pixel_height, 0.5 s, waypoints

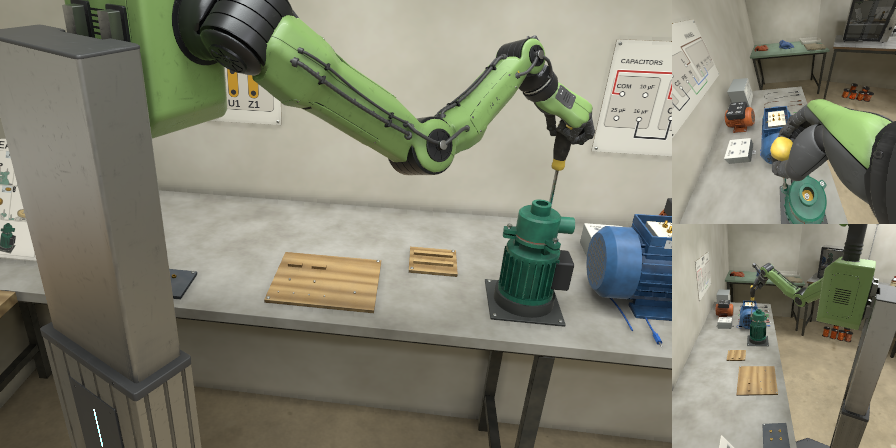R 478 381 1162, 20 82 54, 88 9 -47, 26, tips 14 26 124, 24 66 125, 5 67 125, -10 42 56. Base. Camera 767, 1 46 89, 100 -2 0

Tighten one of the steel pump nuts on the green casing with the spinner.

R564133383506502497485t502516495i499494498m500493498r500501499 B500500500
